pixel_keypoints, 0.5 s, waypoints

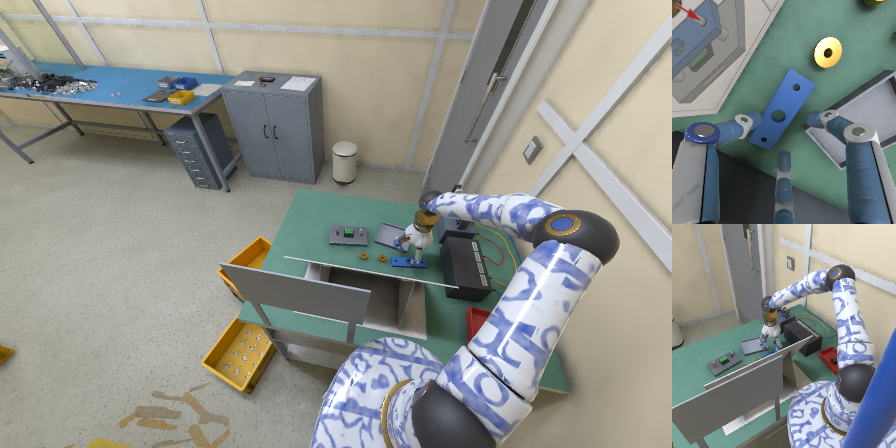R 273 107 859, 0 66 75, 6 -75 66, 58, tips 0 -38 147, 32 19 147, -32 18 147. Base. Head 11 49. Camera 766, 0 -66 -75

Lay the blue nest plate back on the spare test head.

R579521537573566530569536537t500497500i503502500m497501500 B500500500
